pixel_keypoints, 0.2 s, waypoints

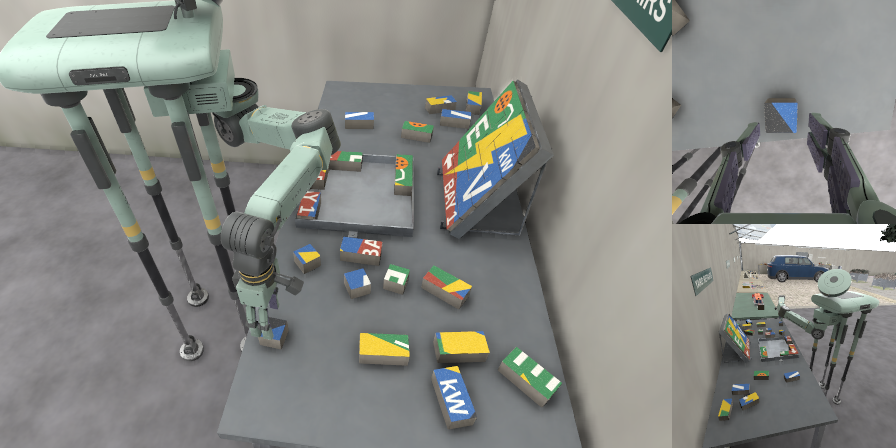R -142 193 898, 2 71 70, -24 69 -69, 61. Base. Camera 858, -2 -71 -71

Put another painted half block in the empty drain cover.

R428596531 B500500500
